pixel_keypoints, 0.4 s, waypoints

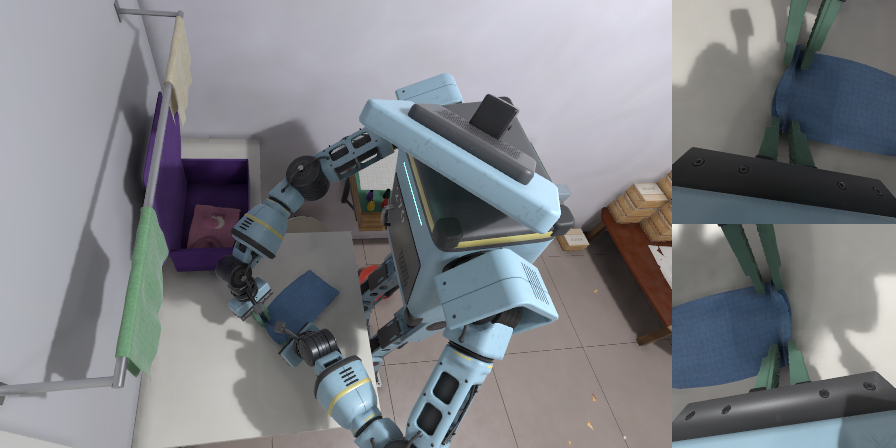R -208 274 1148, 25 74 63, -65 61 -45, 13. L -133 332 1122, -44 20 88, 64 -61 46, 14. Base. Camera 1139, 13 -55 -82

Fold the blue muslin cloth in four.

R412600504430635502425643505 L469677504456669502450679505 B500500500
